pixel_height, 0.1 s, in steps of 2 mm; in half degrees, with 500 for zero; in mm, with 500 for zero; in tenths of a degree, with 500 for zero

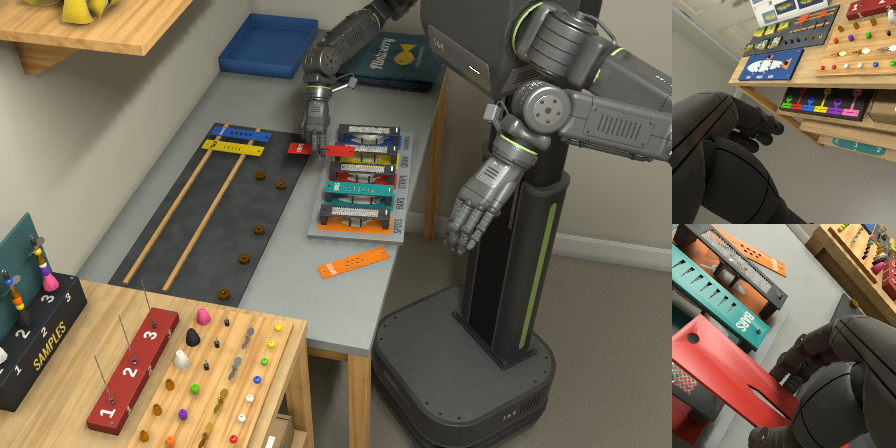R -57 1048 1429, 0 100 -2, -16 -2 -99, 33, tips 13 14 104, 20 60 105, 5 60 106, -8 35 47, -18 35 43. L 192 757 830, 0 100 0, 77 0 64, 81, tips 13 10 103, 18 -89 104, 3 -90 105, -11 -90 102, -24 -88 86. Base. Camera 1963, -1 67 74, 100 2 0

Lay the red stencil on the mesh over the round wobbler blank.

R350152457499497499485t501514497i499494499m500493498r500500500l500500500 L473225603 B500500500
